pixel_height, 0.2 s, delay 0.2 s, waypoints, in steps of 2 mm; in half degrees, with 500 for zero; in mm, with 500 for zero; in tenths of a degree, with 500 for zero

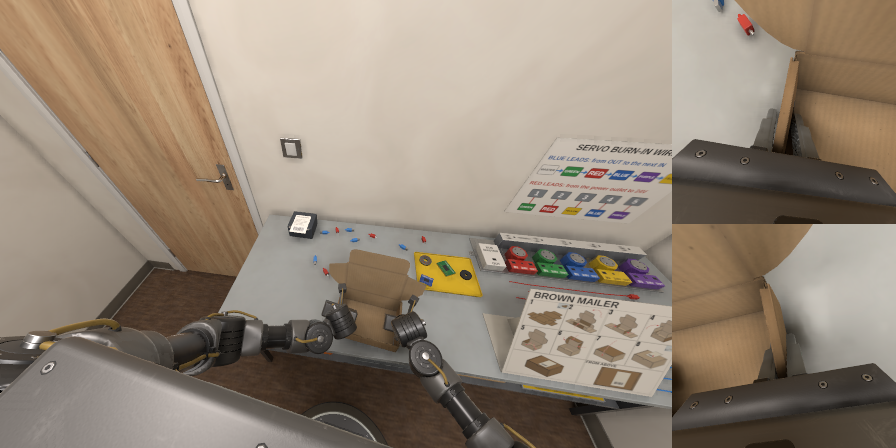R 219 815 306, 12 91 41, 97 -1 -26, 8. L 9 816 365, -2 83 56, 95 20 -26, 22. Base. Camera 1642, 0 71 70, 100 0 0

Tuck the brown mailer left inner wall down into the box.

R397322413500499501492 L336308406502499501498 B500500500
